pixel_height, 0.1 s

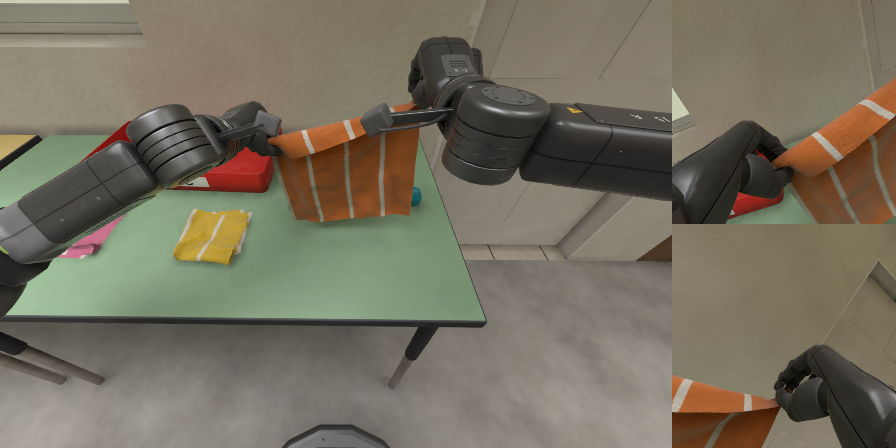R 128 177 446, 1 65 76, 1 -76 65, 0, tips 15 45 121, 21 54 124, 4 55 124, -12 52 122, -28 54 109. L -112 280 448, 30 84 45, 7 45 -89, 0, tips 15 -42 122, 21 -55 125, 4 -53 124, -13 -50 122, -27 -51 110. Base. Head 0 40. Camera 512, 0 74 68, 100 0 0

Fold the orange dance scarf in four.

R416092330499499501501t501505498i499496498m500498499r500500500l500500500 L269131260503497512500t501492497i499507497m500502499l500500500 B500500500
